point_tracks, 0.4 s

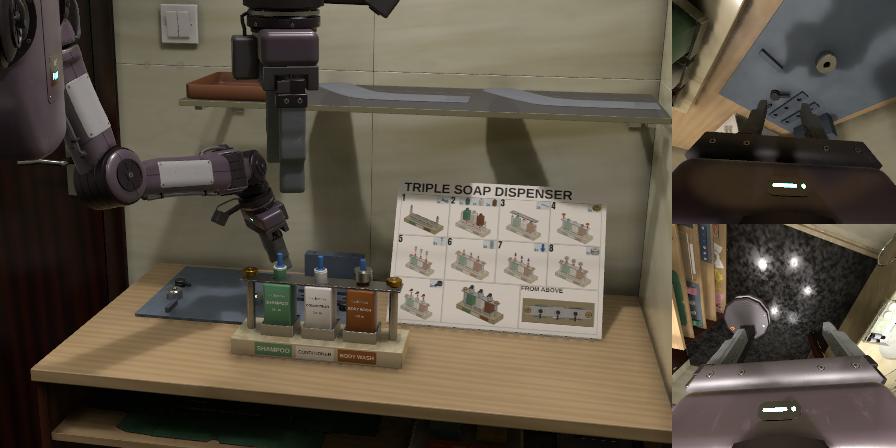R -46 -55 856, -1 96 28, 16 28 -95, 110. L -114 72 1923, 30 86 42, -48 -24 84, 48. Base. Camera 721, 1 -96 -28
0: (282.7, 26.7, 0.822)
1: (276.4, 147.6, 0.917)
2: (291.8, 178.8, 0.794)
10: (259.0, 207.2, 1.873)
11: (271.5, 253.9, 1.951)
12: (285.9, 263.1, 1.894)
base: (0.000, 0.000, 0.000)

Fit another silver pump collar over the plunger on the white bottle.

0: (282.5, 26.3, 0.823)
1: (276.2, 147.2, 0.918)
2: (291.5, 178.3, 0.794)
10: (238.7, 227.8, 1.930)
11: (252.0, 272.2, 2.009)
12: (265.0, 281.8, 1.952)
